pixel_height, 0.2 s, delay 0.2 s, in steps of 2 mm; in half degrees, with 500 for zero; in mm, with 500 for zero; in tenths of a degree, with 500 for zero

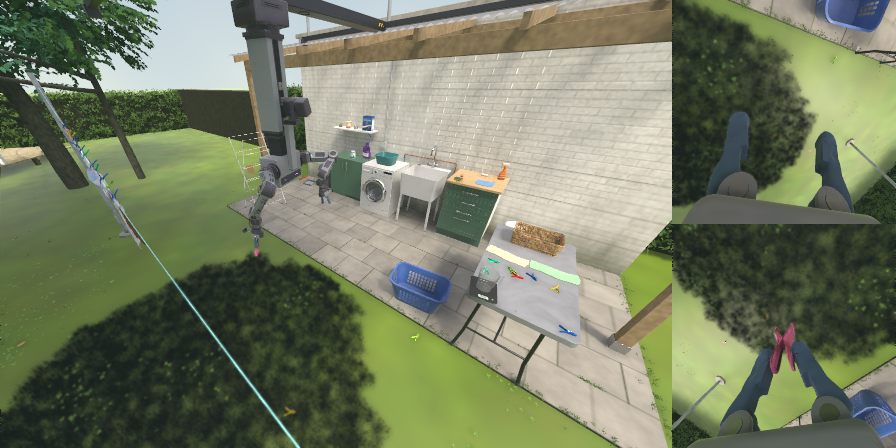R -546 930 1213, -8 96 -28, -10 27 96, 17. L -91 858 1713, 23 95 -19, 72 -30 -63, 72. Base. Camera 2015, 0 53 85, 100 1 0

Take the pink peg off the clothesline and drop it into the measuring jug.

R256244542500500500483 L325201578500500500500 B572544547
